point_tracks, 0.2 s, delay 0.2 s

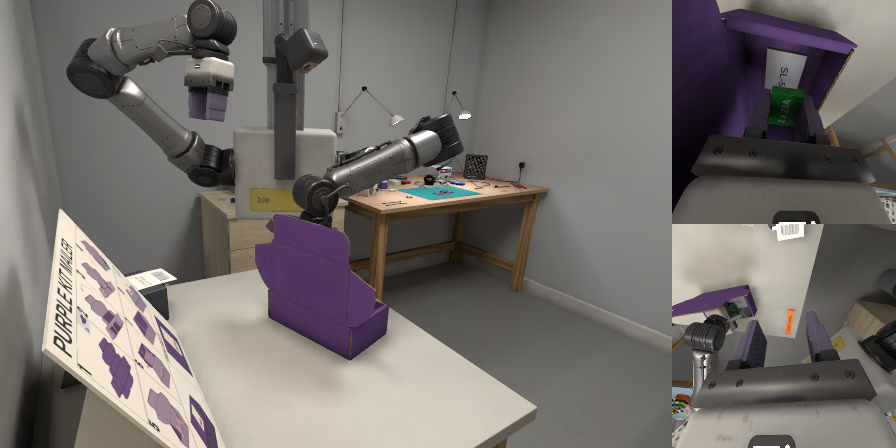R -265 -226 806, -13 97 18, -77 -21 60, 50. L -47 109 814, -4 96 29, 63 -20 75, 31. Base. Camera 437, 4 -96 -29
0: (209.8, 51.2, 0.784)
1: (215.8, 113.7, 0.785)
2: (196.1, 112.2, 0.827)
10: (313.6, 220.3, 0.779)
11: (320.5, 272.0, 0.833)
12: (303.6, 279.6, 0.795)
base: (0.000, 0.000, 0.000)

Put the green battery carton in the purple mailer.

0: (209.7, 51.2, 0.784)
1: (215.8, 113.7, 0.785)
2: (196.1, 112.1, 0.827)
10: (313.1, 238.6, 0.790)
11: (319.6, 288.8, 0.844)
12: (303.6, 296.6, 0.807)
